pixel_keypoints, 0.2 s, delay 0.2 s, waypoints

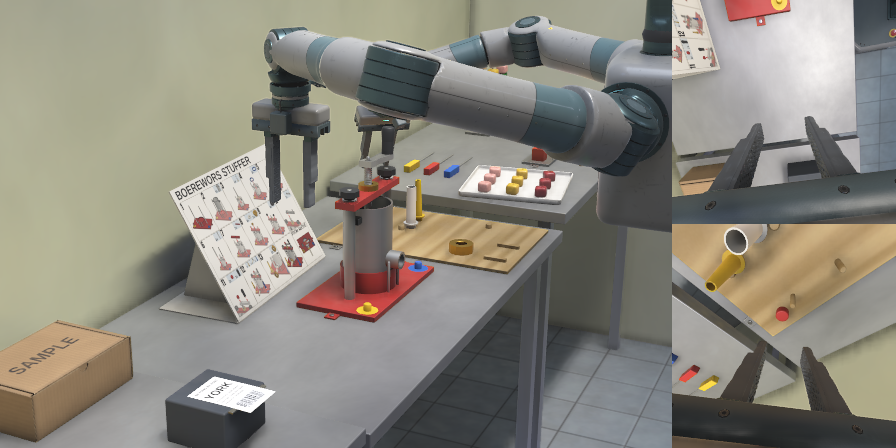R 97 -158 2759, -12 71 69, -97 7 -23, 46. L -77 -47 1911, 0 95 33, 89 15 -43, 57. Camera 884, 0 -95 -32

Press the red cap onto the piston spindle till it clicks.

R545393519549441521525445519 L454359500475463500437454500
